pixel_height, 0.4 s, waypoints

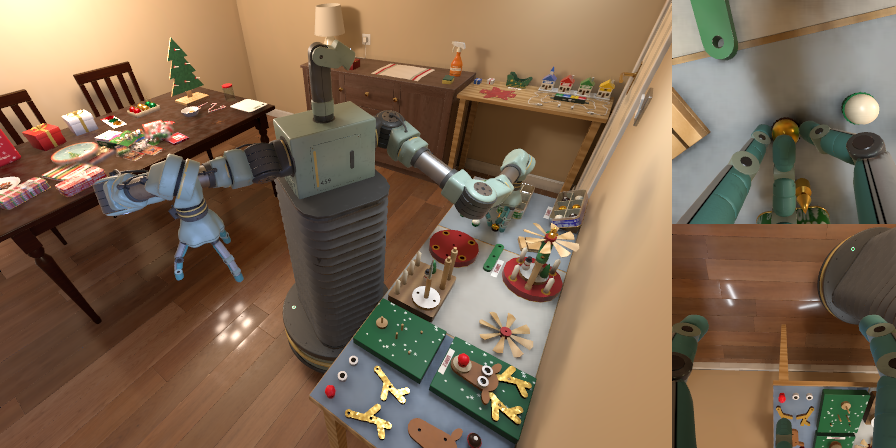R -320 565 549, 0 100 0, 91 0 42, 142, tips 0 -82 147, 71 41 147, -71 41 147. L 550 826 940, -9 99 -14, -95 -4 31, 22, tips 0 25 148, 14 -14 156, 10 6 126. Base. Camera 849, -4 64 76, 100 6 0

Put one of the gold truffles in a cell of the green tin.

R214261284500500500500 L499219041500501500498t500499499i499502500m500500500 B500500500
